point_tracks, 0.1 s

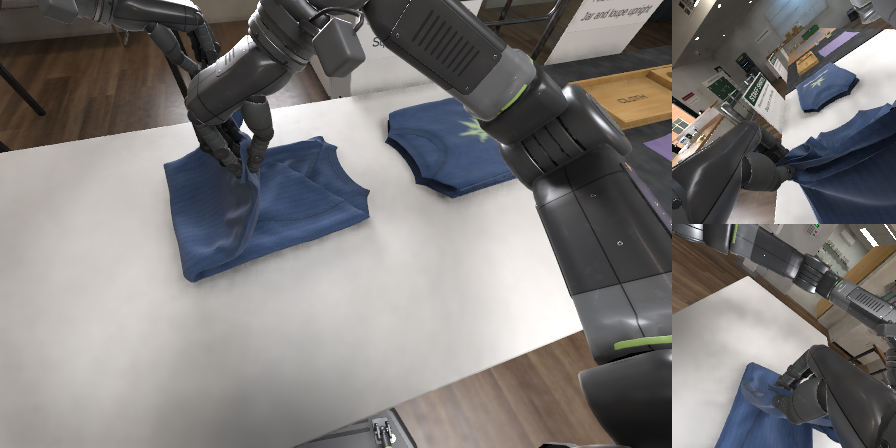R -118 -73 346, -11 58 81, -97 13 -22, 1, tips 14 34 124, 21 50 126, 5 50 127, -13 48 122, -28 49 110. L -209 -246 462, 19 44 88, -82 56 -10, 0, tips 16 -41 125, 22 -54 126, 4 -49 126, -13 -47 122, -28 -49 109. Base. Head -9 46. Camera 449, 3 -57 -82
0: (216.9, 62.8, 0.249)
1: (248.4, 163.2, 0.349)
2: (230.4, 164.6, 0.344)
3: (0.014, 0.034, 0.124)
4: (0.021, 0.050, 0.126)
5: (0.005, 0.050, 0.127)
6: (-0.013, 0.048, 0.122)
7: (-0.028, 0.049, 0.110)
10: (153.0, -10.6, 0.357)
11: (203.3, 77.5, 0.461)
12: (213.8, 71.4, 0.463)
13: (0.016, -0.041, 0.125)
14: (0.022, -0.054, 0.126)
15: (0.004, -0.049, 0.126)
16: (-0.013, -0.047, 0.122)
17: (-0.028, -0.049, 0.109)
base: (0.000, 0.000, 0.000)
head: (-0.151, 0.798)

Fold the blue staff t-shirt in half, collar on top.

0: (219.7, 62.5, 0.251)
1: (249.7, 162.7, 0.350)
2: (232.6, 164.0, 0.345)
3: (0.021, 0.076, 0.101)
4: (0.018, 0.026, 0.112)
5: (0.005, 0.036, 0.119)
6: (-0.012, 0.047, 0.122)
10: (155.5, -10.3, 0.358)
11: (204.8, 77.6, 0.463)
12: (215.3, 71.5, 0.465)
13: (0.021, -0.083, 0.100)
14: (0.019, -0.029, 0.113)
15: (0.006, -0.037, 0.118)
17: (-0.028, -0.050, 0.109)
head: (-0.153, 0.798)
